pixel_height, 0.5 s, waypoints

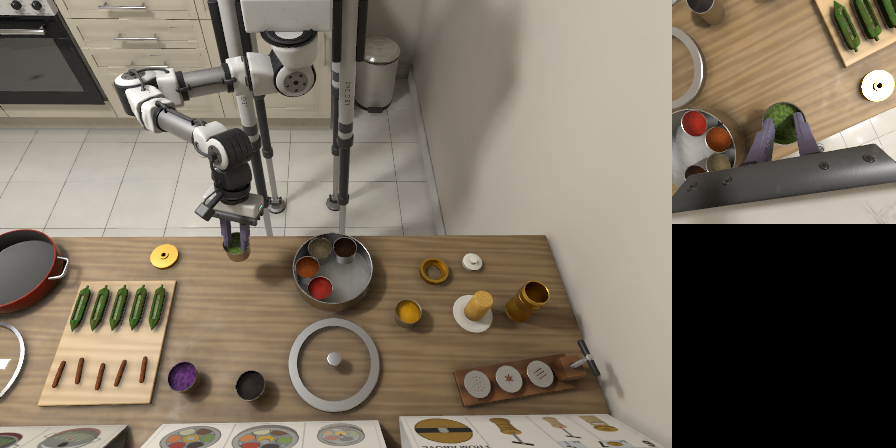R -201 757 457, -8 95 -31, -97 -1 23, 27. Base. Camera 883, 2 83 56, 100 -2 0

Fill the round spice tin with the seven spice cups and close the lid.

R294244127500466499504 B500500500
